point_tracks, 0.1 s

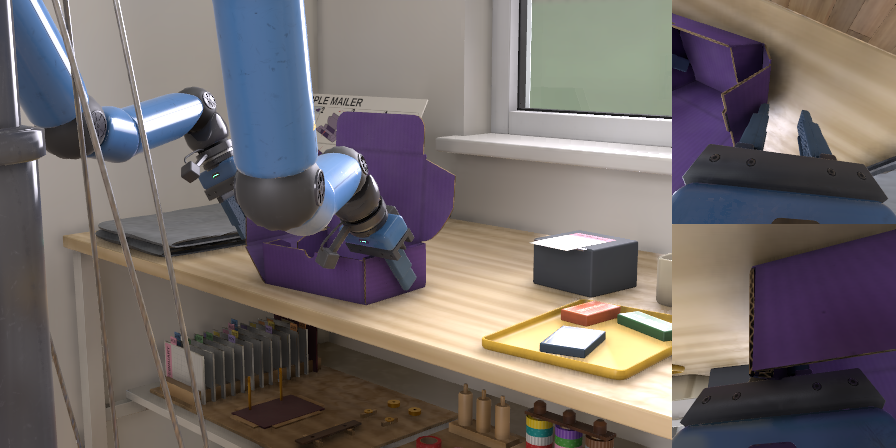R 100 83 1573, 42 70 58, -72 -12 68, 14. L -138 4 1737, 45 89 10, -68 27 68, 42. Base. Camera 1166, -1 -98 -18
0: (368.5, 222.3, 1.504)
1: (408.5, 278.2, 1.562)
2: (391.7, 274.7, 1.585)
10: (221.3, 162.7, 1.726)
11: (243.0, 230.2, 1.758)
12: (265.4, 220.4, 1.716)
base: (0.000, 0.000, 0.000)

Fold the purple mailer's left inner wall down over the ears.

0: (369.2, 234.0, 1.505)
1: (409.2, 288.5, 1.564)
2: (394.0, 285.3, 1.585)
10: (230.1, 167.2, 1.715)
11: (260.2, 232.8, 1.742)
12: (281.7, 218.4, 1.701)
